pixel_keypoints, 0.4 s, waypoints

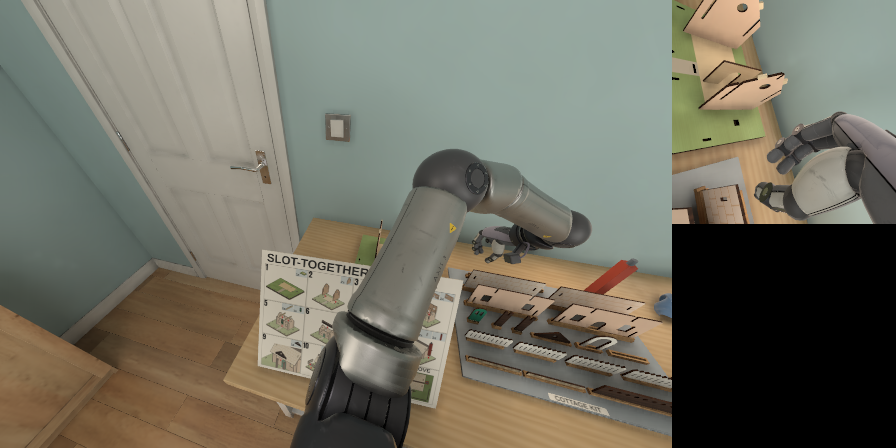R 393 82 597, 8 74 66, -28 -62 73, 18, tips 12 24 104, 20 54 105, 5 54 105, -8 34 55. Base. Head -75 40. Camera 630, 0 -76 -64

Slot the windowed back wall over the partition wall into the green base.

R711542462686600457679579469t500499500i499500500m500500500r500500500 B500500500 E501500
